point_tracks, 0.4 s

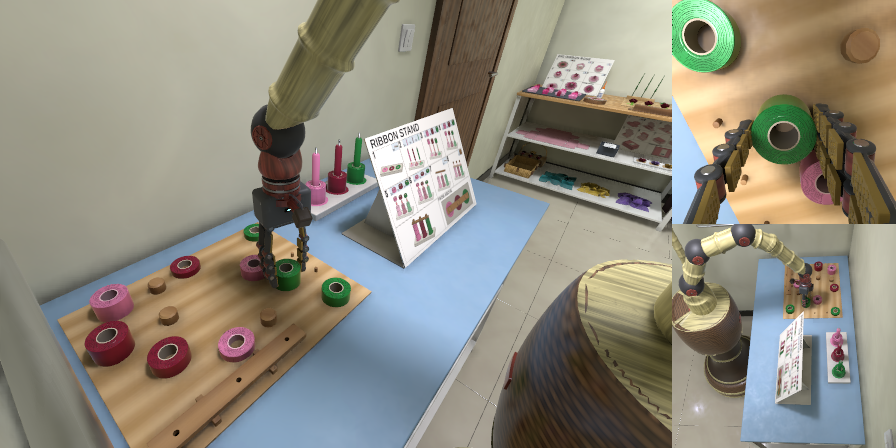R -100 88 643, -4 83 55, -83 28 -48, 55. Base. Camera 1262, 5 -83 -55
0: (282.3, 216.4, 0.577)
1: (301.6, 260.4, 0.661)
2: (267.8, 273.2, 0.625)
base: (0.000, 0.000, 0.000)

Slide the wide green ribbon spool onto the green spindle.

0: (292.5, 173.3, 0.577)
1: (308.3, 223.4, 0.659)
2: (279.3, 232.6, 0.627)
